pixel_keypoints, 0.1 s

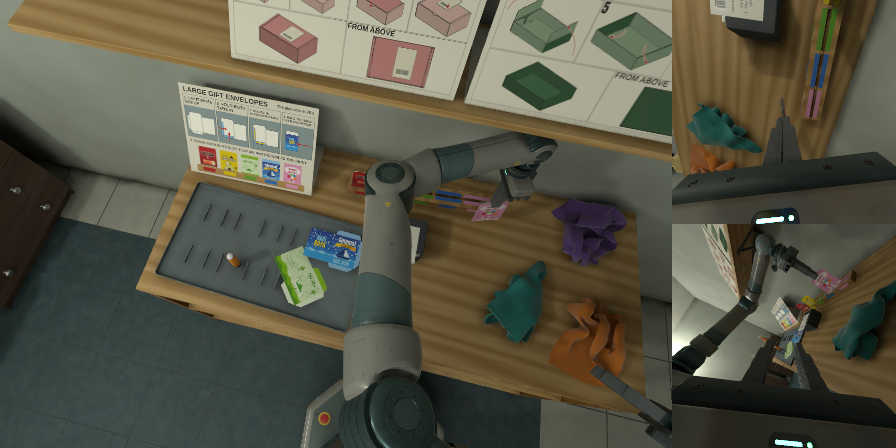R 582 330 811, -75 -58 32, 28 17 95, 39. L 447 -60 1040, 6 44 90, -6 -89 44, 0. Base. Camera 1131, 1 -36 -93

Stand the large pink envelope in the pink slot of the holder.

R820785500 L675422520657449521657458523 B500500500
